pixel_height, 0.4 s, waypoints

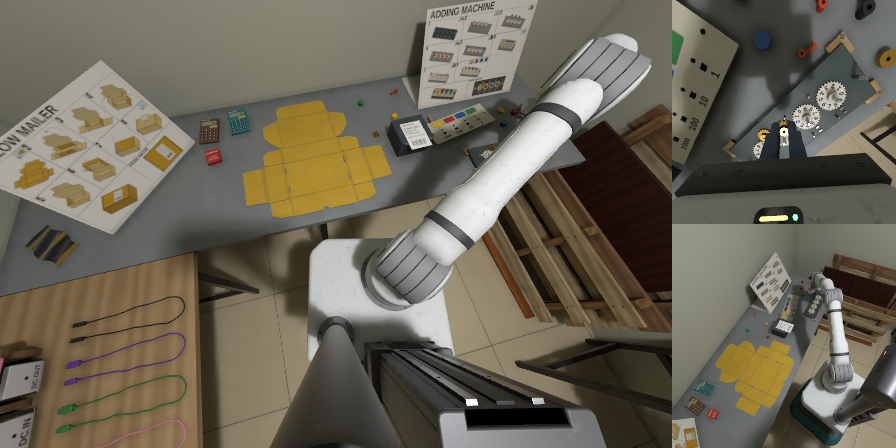R 636 624 578, -1 100 -1, 91 1 -42, 11. Base. Camera 696, 0 93 36, 100 0 0

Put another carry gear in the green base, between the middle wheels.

R512138053500500500490
